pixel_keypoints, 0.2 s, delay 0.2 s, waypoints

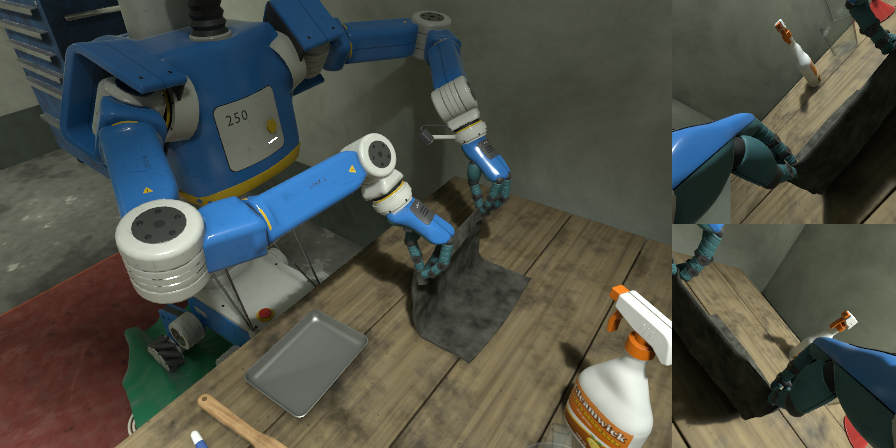R 159 75 774, 7 81 58, 88 22 -41, 0, tips 16 33 124, 21 47 125, 4 46 125. L 303 -38 919, 6 81 58, -67 -40 63, 0, tips 12 -37 125, 21 -51 125, 4 -52 126. Base. Camera 685, -6 -81 -58

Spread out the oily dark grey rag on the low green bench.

R574501562567578555578582557t504541479i496474484m502488493 L634416552623487547632493548t508458477i498526485m501515492 B500500500
